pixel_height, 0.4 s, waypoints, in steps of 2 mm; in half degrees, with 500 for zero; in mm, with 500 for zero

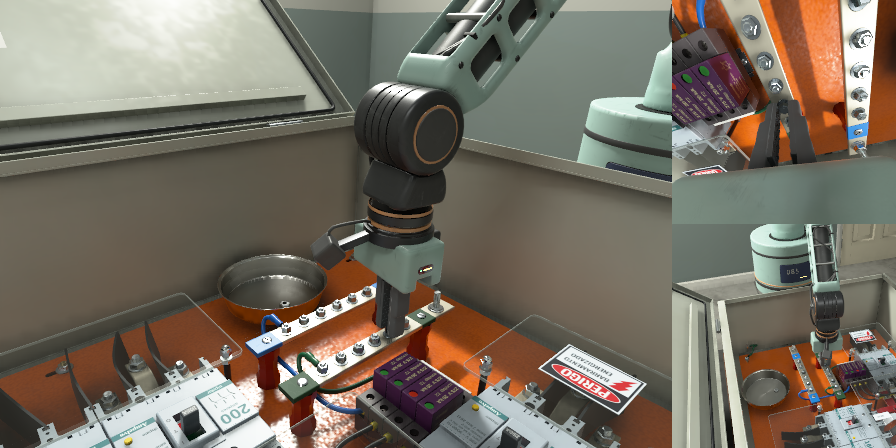R 66 312 421, -1 100 0, -53 0 85, 9. Camera 1005, 1 39 92, 100 -2 0

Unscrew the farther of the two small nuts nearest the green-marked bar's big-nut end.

R388336347501442500515
